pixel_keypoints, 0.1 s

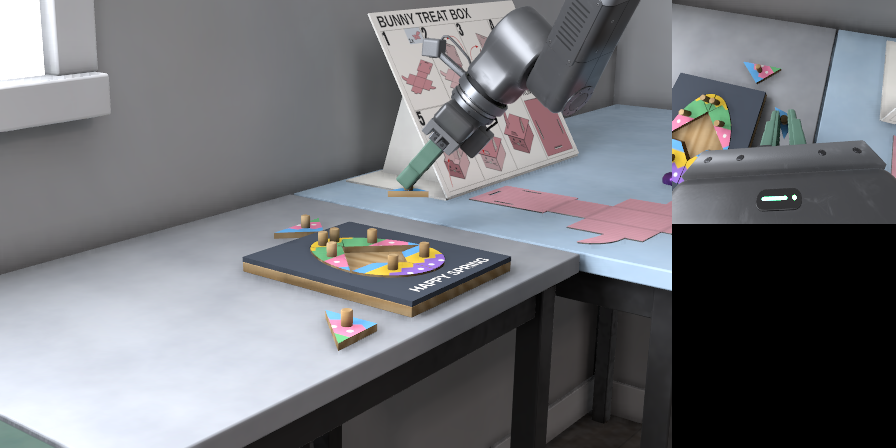R 96 -62 1347, -60 68 42, 35 -25 90, 11. Camera 1158, 0 -96 -27

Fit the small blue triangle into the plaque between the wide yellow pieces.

R625325481567431493574426485
